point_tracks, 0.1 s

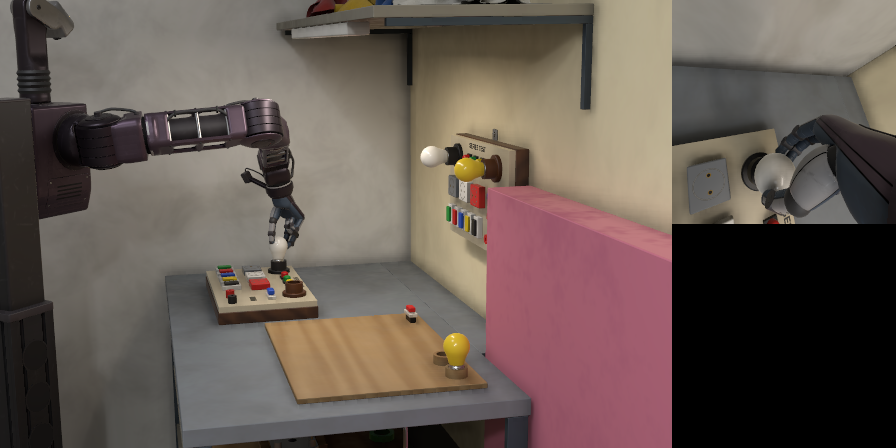R -135 42 2264, -22 97 -12, 59 22 78, 37, tips 11 15 104, 20 64 105, 5 64 105, -8 35 47, -18 35 43. Base. Camera 564, -2 -98 -18
0: (289.1, 191.7, 2.277)
1: (270.2, 238.3, 2.242)
2: (285.4, 243.3, 2.286)
3: (0.011, 0.015, 0.104)
4: (0.020, 0.064, 0.105)
5: (0.005, 0.064, 0.105)
6: (-0.008, 0.035, 0.047)
7: (-0.018, 0.035, 0.043)
base: (0.000, 0.000, 0.000)

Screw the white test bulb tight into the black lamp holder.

0: (294.9, 194.3, 2.259)
1: (270.5, 240.0, 2.253)
2: (286.1, 244.9, 2.271)
3: (0.014, 0.033, 0.100)
4: (0.019, 0.055, 0.103)
5: (0.005, 0.055, 0.103)
6: (-0.008, 0.034, 0.048)
7: (-0.018, 0.035, 0.042)
